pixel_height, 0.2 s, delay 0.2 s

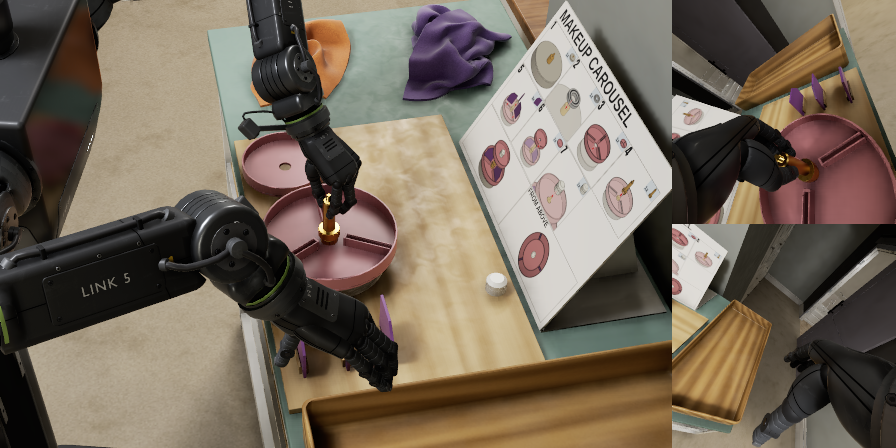R -3 827 652, 0 100 0, 100 0 -8, 81, tips 13 -10 103, 18 89 104, 3 90 105, -11 90 102, -24 88 86. L -11 1083 1136, -1 100 2, -72 -2 69, 9, tips 13 -28 104, 21 -50 106, 4 -49 106, -8 -34 48, -18 -34 44. Base. Camera 1205, 0 70 71, 100 0 0

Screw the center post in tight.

R333361377500500500500 L329204122498559500491t501482493i497513495m500510496r499499499l500499499 B500500500
